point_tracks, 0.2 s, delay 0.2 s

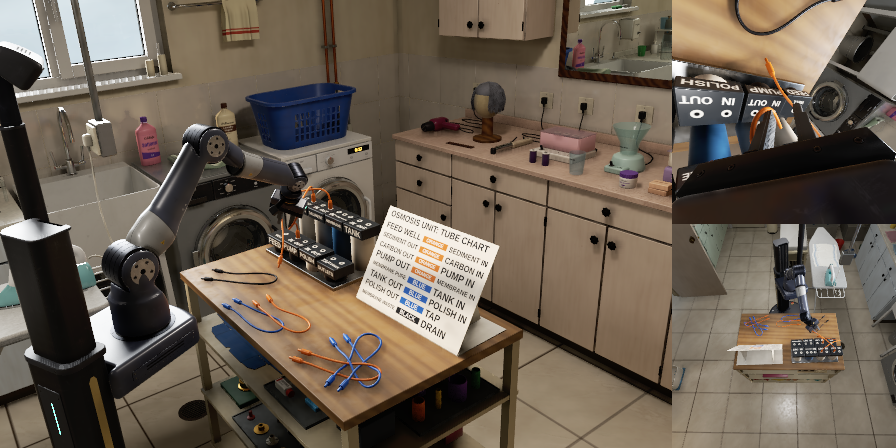R -168 -7 2059, -18 61 77, -94 -35 5, 28. Base. Camera 935, -6 -92 -37
0: (288.7, 197.7, 1.967)
1: (290.9, 223.4, 2.058)
2: (277.5, 218.4, 2.060)
base: (0.000, 0.000, 0.000)

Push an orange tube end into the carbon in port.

0: (290.1, 205.3, 1.980)
1: (289.4, 231.2, 2.069)
2: (276.1, 225.8, 2.068)
